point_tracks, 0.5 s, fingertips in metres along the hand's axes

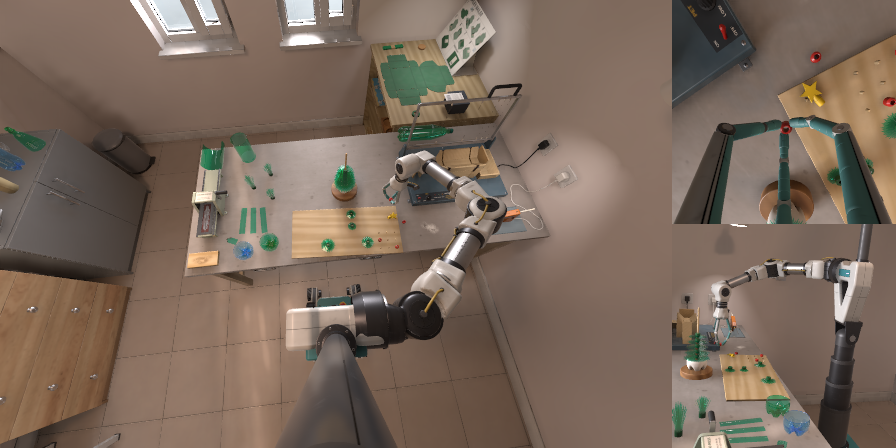R 293 -134 1202, 1 36 93, -81 55 -21, 13, tips 0 -10 199, 13 8 200, -11 6 199. Base. Camera 1155, -1 -37 -93
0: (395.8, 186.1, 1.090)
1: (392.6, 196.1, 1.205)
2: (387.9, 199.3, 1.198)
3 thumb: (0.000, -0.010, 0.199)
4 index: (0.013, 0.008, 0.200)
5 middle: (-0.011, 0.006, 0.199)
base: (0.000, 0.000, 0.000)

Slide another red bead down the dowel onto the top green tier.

0: (385.0, 166.6, 0.997)
1: (381.7, 180.2, 1.111)
2: (378.5, 182.3, 1.107)
3 thumb: (0.000, -0.001, 0.196)
4 index: (-0.002, -0.001, 0.194)
5 middle: (0.002, 0.000, 0.194)
